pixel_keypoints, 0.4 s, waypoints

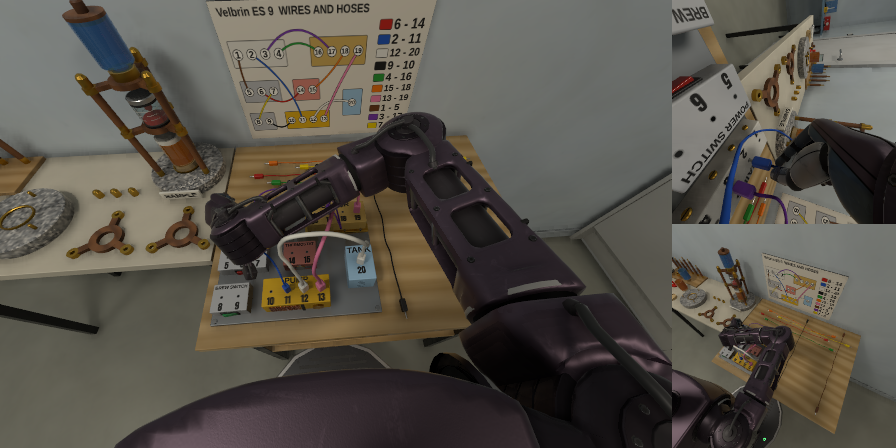R -207 -24 530, 13 -23 97, -98 -15 10, 0, tips 13 32 105, 14 48 106, 5 37 63, -9 34 55, -18 32 50. Base. Head -5 57. Camera 518, 0 -54 -84

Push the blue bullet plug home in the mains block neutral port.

R369502504t502520492i504480490m500500497r500500497l500500498 B500500500 E499500
